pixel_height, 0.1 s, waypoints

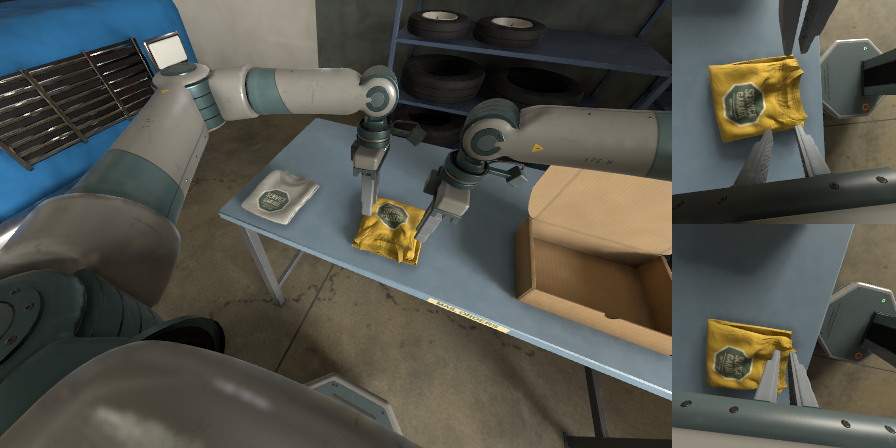R 197 447 346, -11 99 3, -35 -1 -94, 14. L 83 443 432, 4 99 -10, -37 -8 -93, 38. Base. Head 25 50. Camera 566, 0 77 64, 100 0 0

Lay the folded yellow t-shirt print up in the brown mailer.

R421231119 L371198123498501504500 B501500500 E499500
